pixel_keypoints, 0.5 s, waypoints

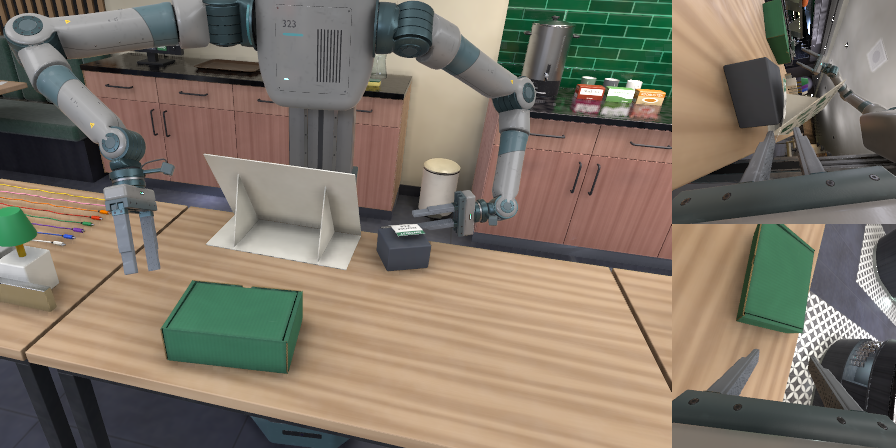R -403 89 974, 18 98 -4, -6 -3 -100, 90. L 237 -11 1364, -99 14 -6, -9 -86 -50, 34. Base. Camera 724, 4 -87 -48

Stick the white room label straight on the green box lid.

R298478500319559500294564500 L614483500 B500500500
